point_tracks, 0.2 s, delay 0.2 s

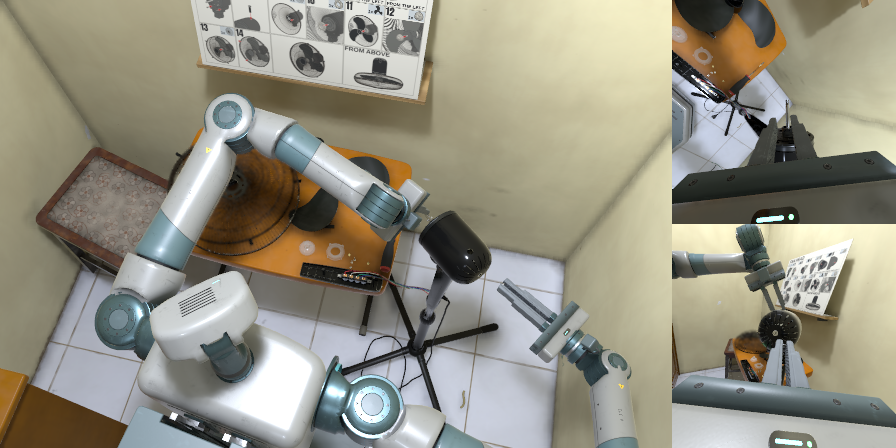R 369 138 1332, -70 -63 35, 71 -64 28, 7. L 187 -18 1389, 40 6 91, 60 -78 -21, 25. Base. Camera 2259, -3 -44 -90
0: (550.2, 324.2, 1.291)
1: (500.9, 290.6, 1.329)
2: (508.7, 282.4, 1.336)
10: (401.7, 210.7, 1.279)
11: (423.9, 207.3, 1.384)
12: (411.4, 222.9, 1.393)
base: (0.000, 0.000, 0.000)

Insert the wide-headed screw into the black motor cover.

0: (550.1, 324.1, 1.290)
1: (501.2, 290.2, 1.329)
2: (508.4, 282.6, 1.336)
10: (401.4, 208.8, 1.287)
11: (424.8, 206.5, 1.391)
12: (412.2, 221.8, 1.401)
